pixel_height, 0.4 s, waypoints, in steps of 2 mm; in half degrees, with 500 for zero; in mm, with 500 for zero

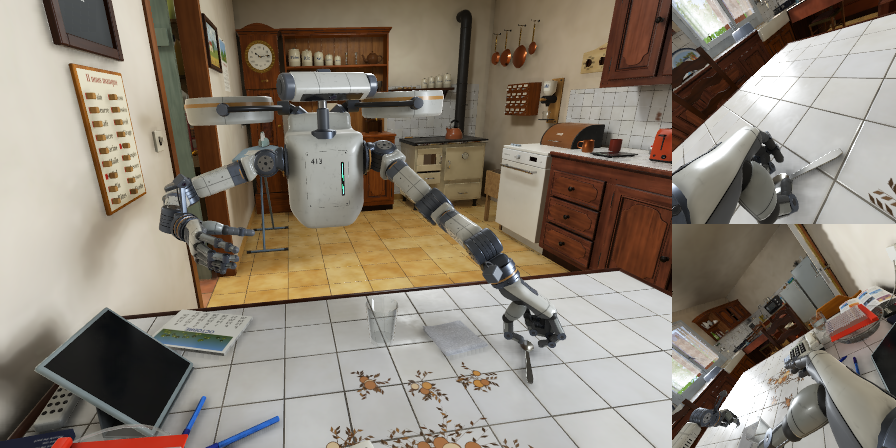R -207 264 691, 98 19 -5, -4 -2 -100, 96, tips 15 -12 123, 21 106 124, 4 106 125, -13 107 122, -28 104 102. L 376 478 604, -4 99 -13, -93 1 37, 13, tips 17 -27 106, 17 -66 108, 6 -43 74, -10 -40 66, -21 -39 60. Camera 1260, -1 32 95, 100 4 0

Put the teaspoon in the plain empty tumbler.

R241241498 L527360374501502500501t500500500i499500500m500500500l500500500
